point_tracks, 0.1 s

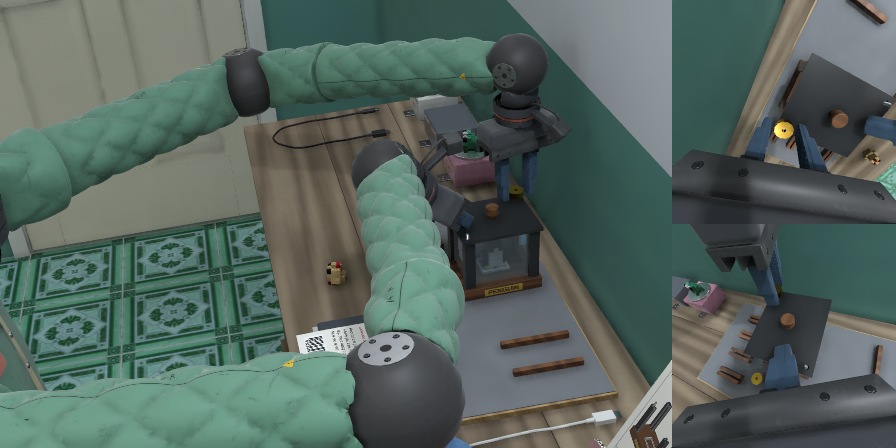R 190 -7 1482, 60 29 74, 65 36 -67, 0. L 278 -55 1539, 9 83 55, -92 28 -29, 33. Camera 1732, -9 -84 -54
0: (418.7, 192.5, 1.393)
1: (457.2, 215.6, 1.489)
2: (467.0, 220.4, 1.475)
10: (515.4, 118.3, 1.474)
11: (499.6, 192.1, 1.531)
12: (529.5, 182.6, 1.547)

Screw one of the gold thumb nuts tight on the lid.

0: (419.1, 193.2, 1.394)
1: (457.3, 216.5, 1.490)
2: (467.3, 221.4, 1.476)
10: (515.4, 118.5, 1.473)
11: (503.2, 191.2, 1.533)
12: (525.8, 184.0, 1.544)
